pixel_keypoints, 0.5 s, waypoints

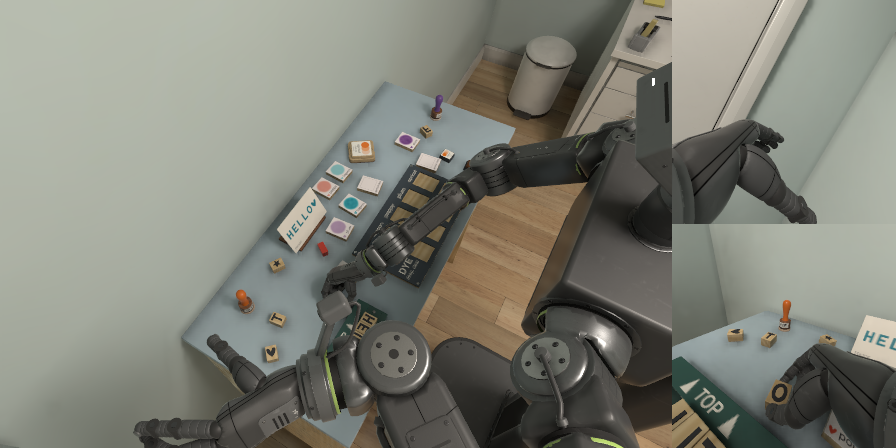R 0 185 1015, -15 90 40, -95 -25 20, 16, tips 12 19 104, 12 58 105, 5 37 58, -9 34 52, -17 33 47. L -146 154 423, -89 -18 43, 44 -64 64, 81, tips 13 10 103, 18 -89 104, 3 -89 105, -11 -90 102, -24 -88 86. Base. Camera 1828, -3 -54 -84

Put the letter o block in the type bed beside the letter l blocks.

R525593395510663408502655405t502520495i503482494m500500496r500500497l500500497 L453809500380675500311811500 B500500500
